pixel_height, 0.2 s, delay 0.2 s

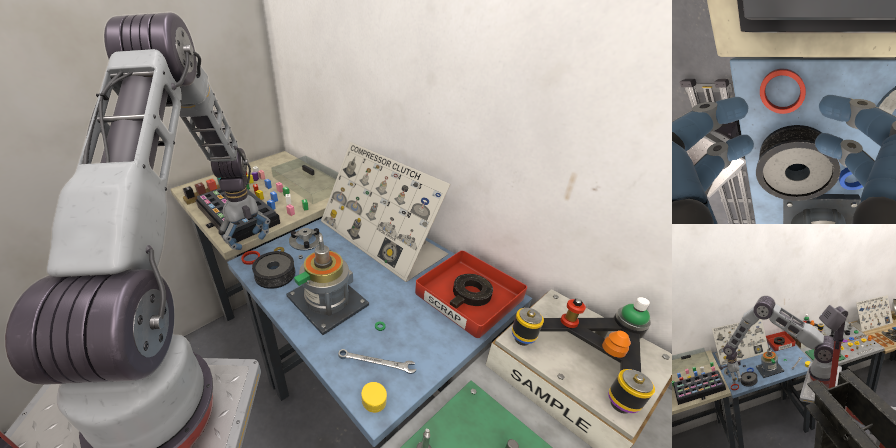R -302 634 866, 0 100 0, 78 1 63, 56, tips 19 -36 136, 18 36 136, -18 36 136, -18 -36 136. Base. Camera 709, -3 56 83, 100 6 0

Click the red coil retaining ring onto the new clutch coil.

R248244052500503500501i500500500m500500500r500500500
